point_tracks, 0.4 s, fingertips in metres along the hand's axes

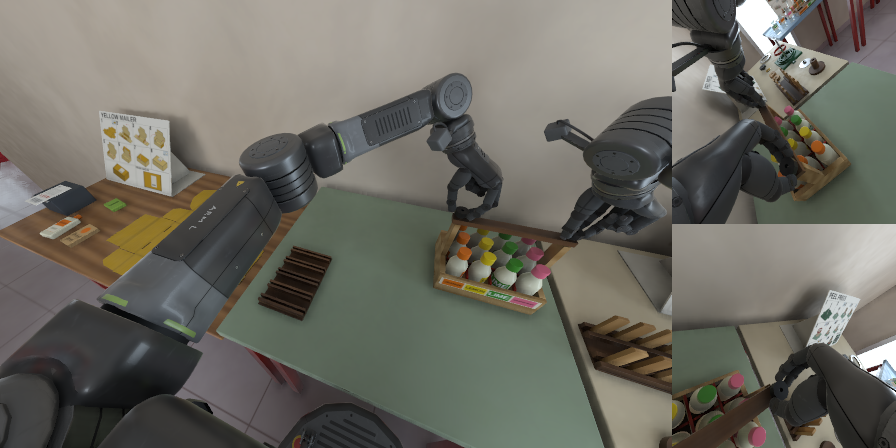R 461 13 428, 2 73 69, 97 -19 17, 22, tips 16 27 125, 24 64 126, 7 64 125, -10 41 59, -22 40 54. L 272 -31 478, 1 72 69, -89 -31 34, 22, tips 13 -27 125, 24 -64 126, 6 -65 125, -10 -41 59, -22 -40 54. Base. Camera 513, -2 -72 -69
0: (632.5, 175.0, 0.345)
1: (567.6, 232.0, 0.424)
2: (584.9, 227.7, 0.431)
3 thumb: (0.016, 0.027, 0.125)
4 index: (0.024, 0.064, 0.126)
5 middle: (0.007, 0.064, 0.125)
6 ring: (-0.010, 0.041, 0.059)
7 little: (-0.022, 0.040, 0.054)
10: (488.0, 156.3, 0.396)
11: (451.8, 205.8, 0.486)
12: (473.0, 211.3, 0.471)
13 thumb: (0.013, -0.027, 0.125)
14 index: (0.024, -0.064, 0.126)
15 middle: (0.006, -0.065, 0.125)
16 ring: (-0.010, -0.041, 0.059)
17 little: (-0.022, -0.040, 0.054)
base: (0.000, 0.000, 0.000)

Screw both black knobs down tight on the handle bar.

0: (634.6, 174.8, 0.343)
1: (578.9, 237.6, 0.412)
2: (576.5, 222.5, 0.440)
3 thumb: (0.015, 0.025, 0.125)
4 index: (0.024, 0.068, 0.126)
5 middle: (0.007, 0.068, 0.125)
6 ring: (-0.010, 0.042, 0.059)
7 little: (-0.021, 0.040, 0.053)
10: (488.1, 156.0, 0.394)
11: (453.0, 210.5, 0.473)
12: (472.1, 206.5, 0.481)
13 thumb: (0.015, -0.025, 0.125)
14 index: (0.024, -0.067, 0.126)
15 middle: (0.006, -0.068, 0.125)
16 ring: (-0.010, -0.041, 0.060)
17 little: (-0.021, -0.040, 0.054)
